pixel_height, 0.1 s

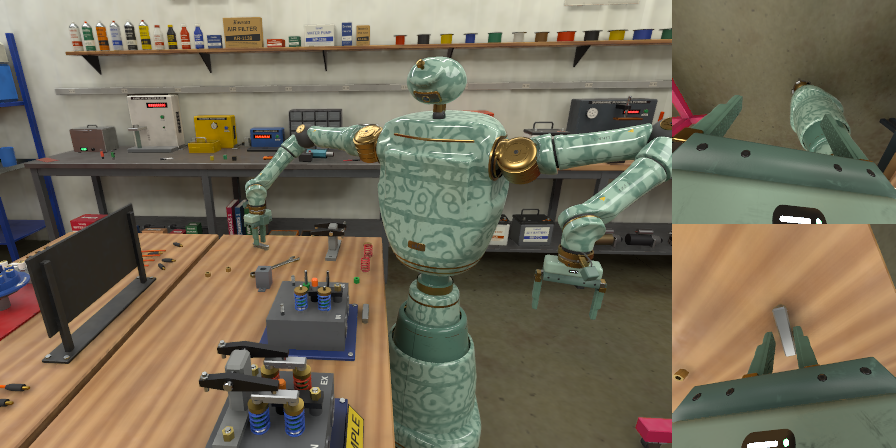R -316 628 1520, 0 100 -1, 56 1 83, 27. L 528 524 831, -1 100 0, -92 -1 38, 110. Base. Camera 661, 0 35 94, 100 1 0

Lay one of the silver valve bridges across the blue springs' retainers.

R259243018500500500500 L562307136 B500500500
